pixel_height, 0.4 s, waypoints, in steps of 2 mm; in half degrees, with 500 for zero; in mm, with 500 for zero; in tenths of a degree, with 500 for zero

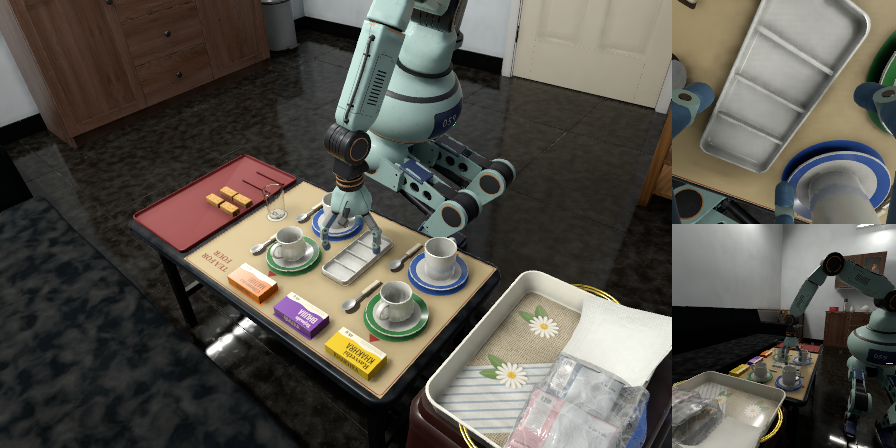R -19 758 913, -1 100 -1, -75 0 67, 116, tips 0 -66 146, 57 33 147, -57 34 147. Base. Camera 1240, -5 62 79, 100 8 0

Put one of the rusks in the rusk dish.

R352228254500500500476t500512500i489494500m510494500 B500500500
